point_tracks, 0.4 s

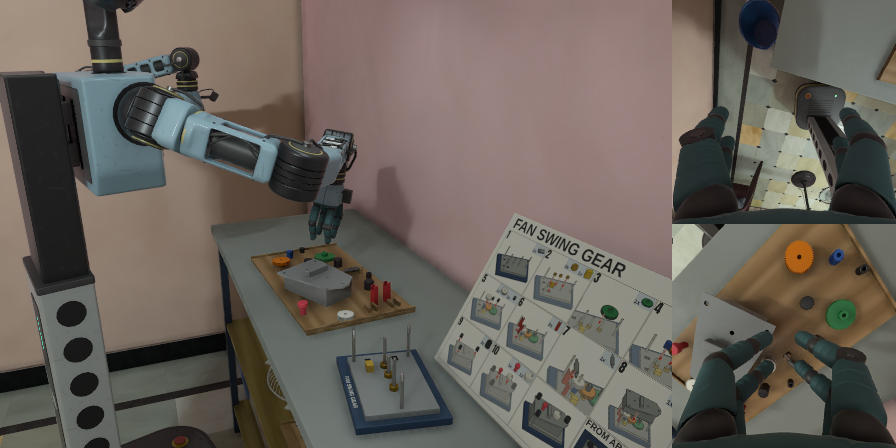R -30 24 1332, -15 93 35, 31 -29 91, 22, tips 19 -19 131, 19 19 131, -19 19 131, -19 -19 131. L -426 -258 1630, 1 95 31, 57 25 -78, 112, tips 19 66 131, 19 -66 131, -19 -66 131, -19 66 131. Base. Camera 555, -1 -95 -31
0: (329.9, 185.9, 1.290)
1: (319.7, 235.6, 1.313)
2: (325.4, 230.3, 1.351)
3: (0.019, -0.019, 0.131)
4: (0.019, 0.019, 0.131)
5: (-0.019, 0.019, 0.131)
6: (-0.019, -0.019, 0.131)
10: (187.4, 94.5, 1.592)
11: (199.8, 138.8, 1.578)
12: (183.4, 133.3, 1.681)
13: (0.019, 0.066, 0.131)
14: (0.019, -0.066, 0.131)
15: (-0.019, -0.066, 0.131)
16: (-0.019, 0.066, 0.131)
base: (0.000, 0.000, 0.000)

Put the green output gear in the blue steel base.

0: (325.0, 191.8, 1.402)
1: (313.9, 236.6, 1.430)
2: (321.1, 231.7, 1.466)
5: (-0.019, 0.020, 0.131)
6: (-0.019, -0.020, 0.131)
10: (187.3, 94.6, 1.593)
11: (199.7, 138.9, 1.579)
12: (183.3, 133.4, 1.682)
